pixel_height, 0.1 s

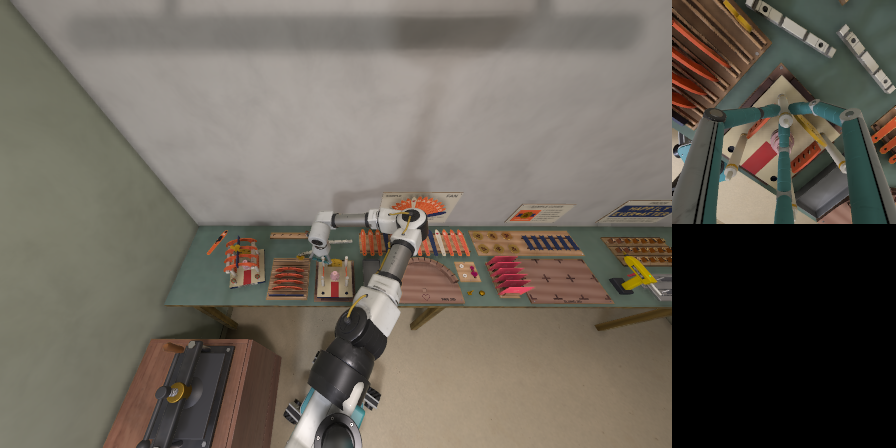R -68 1038 541, 0 99 13, 97 -4 26, 10, tips 0 -11 199, 12 6 198, -9 5 199. Base. Head -59 53. Camera 1149, 0 80 60, 100 0 0

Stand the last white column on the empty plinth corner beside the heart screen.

R322259105500500500490t500515495i482488492m519489492 B500500500 E501500
